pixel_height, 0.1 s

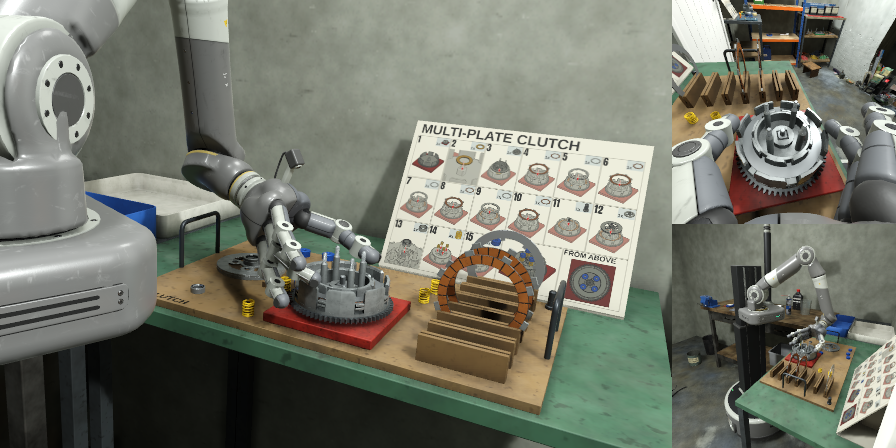R 23 269 812, 75 37 -55, -59 0 -80, 118, tips 0 -73 176, 30 107 170, 0 68 178, -30 108 170. Camera 360, 2 25 97, 100 -7 0

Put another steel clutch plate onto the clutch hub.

R337258097501500500518t500488500i500509494m500513500r500508494
